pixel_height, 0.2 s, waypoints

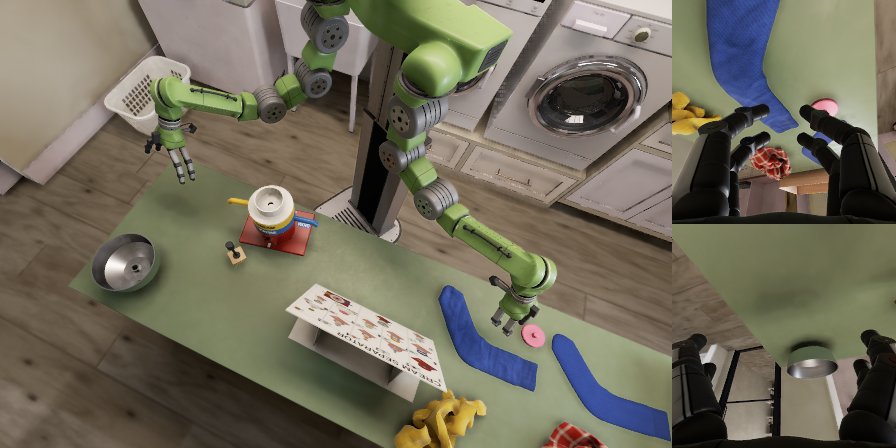R -521 890 629, -30 89 -35, 76 0 -64, 126, tips 19 -90 137, 18 89 137, -18 89 137, -18 -89 137. L 536 945 145, 21 93 -32, 83 0 55, 33, tips 19 25 147, 18 -24 146, -18 -24 146, -18 24 146. Base. Camera 1080, 3 90 43, 100 -3 0

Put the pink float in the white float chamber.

R169165190t500500500i500501500m500500500r500500500 L522323127496481497501i500500500m500500500r500500500 B500500500
